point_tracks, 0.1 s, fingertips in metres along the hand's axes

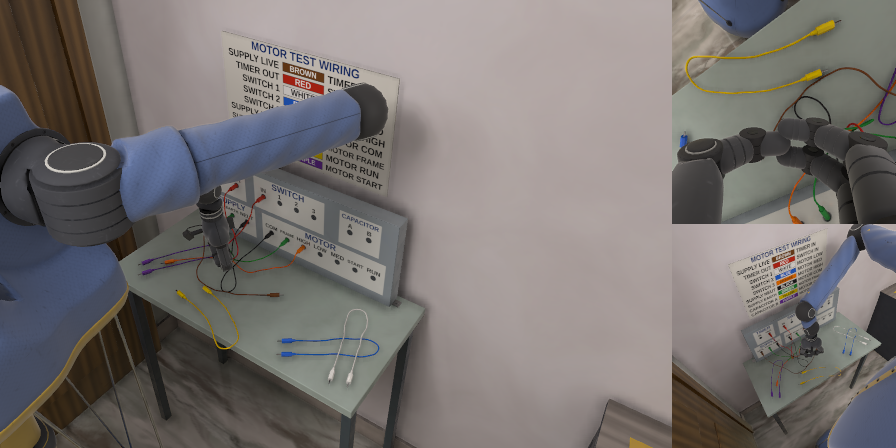R -314 114 1552, 6 77 64, -38 -58 72, 0, tips 0 -5 156, 15 3 158, -15 3 158. Camera 1178, 3 -79 -61
0: (215.7, 231.1, 1.476)
1: (224.8, 265.6, 1.545)
2: (223.1, 261.1, 1.560)
3 thumb: (0.000, -0.005, 0.156)
4 index: (0.015, 0.003, 0.158)
5 middle: (-0.015, 0.003, 0.158)

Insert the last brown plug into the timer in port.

0: (234.4, 235.6, 1.464)
1: (242.6, 270.2, 1.533)
2: (240.8, 265.7, 1.547)
3 thumb: (0.000, -0.002, 0.155)
4 index: (0.015, 0.001, 0.157)
5 middle: (-0.015, 0.001, 0.157)
